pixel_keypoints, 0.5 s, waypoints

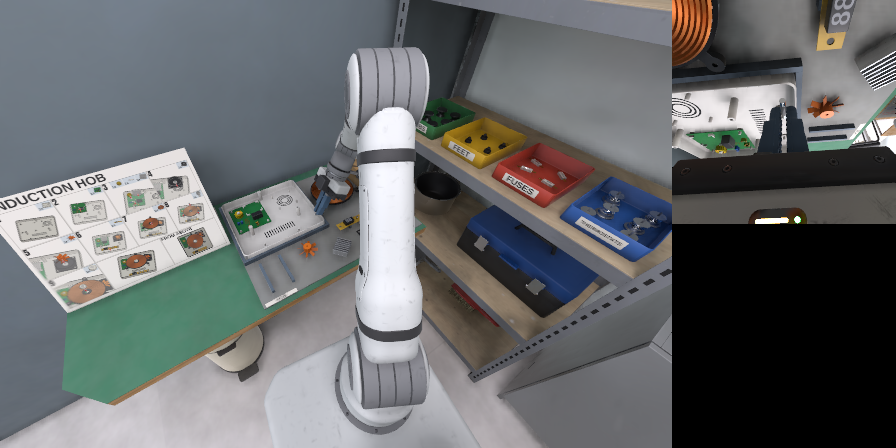R -53 -45 805, -42 78 46, 53 62 -57, 5. Base. Camera 648, 0 -66 -75

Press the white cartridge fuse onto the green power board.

R438432489425480486427484493 B500500500
